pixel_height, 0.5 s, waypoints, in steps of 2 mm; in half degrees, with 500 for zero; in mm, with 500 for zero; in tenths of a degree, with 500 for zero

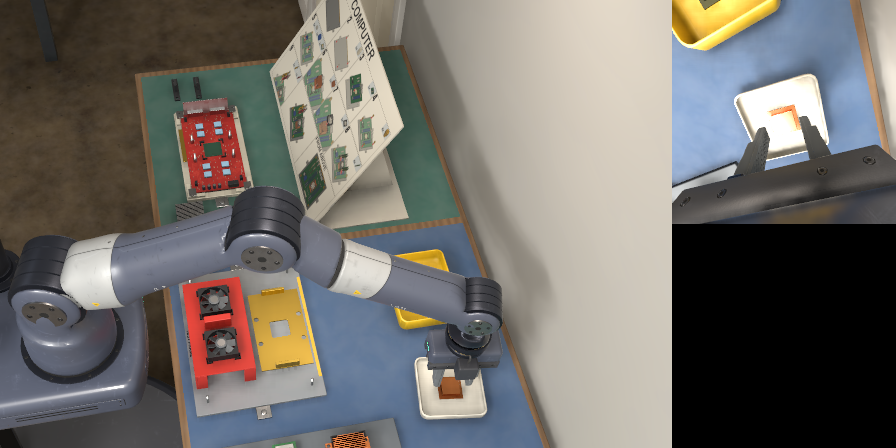R 274 1408 742, -1 100 0, 100 1 7, 42. Base. Camera 2269, 5 80 60, 100 -6 0

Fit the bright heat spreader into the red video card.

R450382420500501500500
